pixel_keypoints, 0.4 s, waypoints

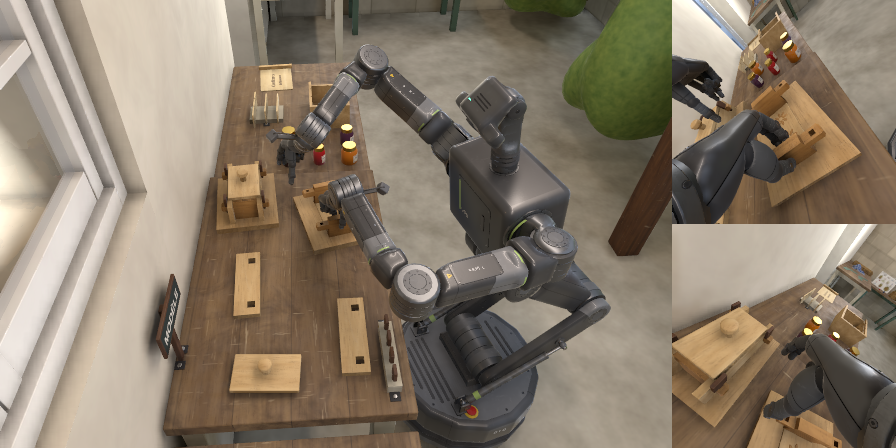R -144 -156 1480, -19 76 62, -34 -65 69, 82, tips 15 -2 125, 24 95 126, 7 95 125, -10 40 66, -22 39 60. L 11 -10 1417, -1 72 69, 25 67 -70, 17, tips 15 -30 125, 23 -63 125, 6 -62 126, -10 -43 56, -22 -42 51. Base. Camera 1035, -1 -72 -69

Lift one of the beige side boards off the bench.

R456366500455433502445405498t500500500i500499500m500500501r500500500l501500500 L501419458504481458497462466t500508500i500491500m500491500r500501504l500501503
